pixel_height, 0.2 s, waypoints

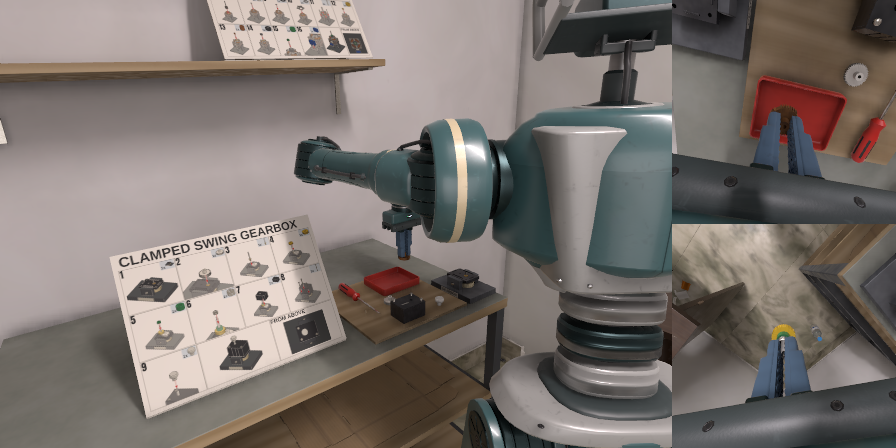R 526 396 988, 0 100 -1, -100 0 3, 5. L 163 418 1038, 0 100 1, -85 1 -52, 10. Base. Camera 530, -2 30 95, 100 6 0

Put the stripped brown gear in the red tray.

R546242133500500500495 L392256093500500500490 B500500500
